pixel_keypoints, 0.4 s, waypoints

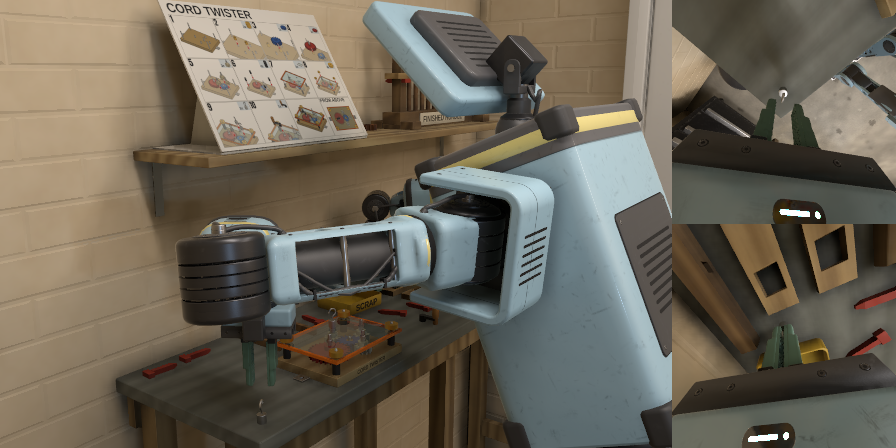R 103 158 1728, 1 98 21, 65 15 -74, 3. L -120 244 1087, 2 98 21, 100 0 -10, 23. Base. Camera 540, -1 -98 -21

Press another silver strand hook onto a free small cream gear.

R539522500537590499541592502 L422632501437740500412737502 B500500500
